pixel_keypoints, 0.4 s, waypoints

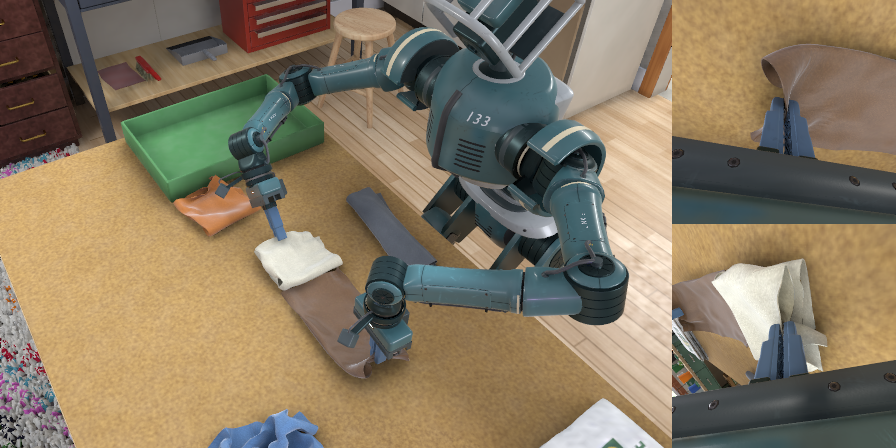R -122 23 1374, 34 94 10, -38 4 92, 3. L 76 234 1134, -2 70 71, -51 -62 60, 4. Base. Camera 999, 1 -73 -69

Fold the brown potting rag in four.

R423435499446512493439512510 L546633500536683501546701499 B500500500
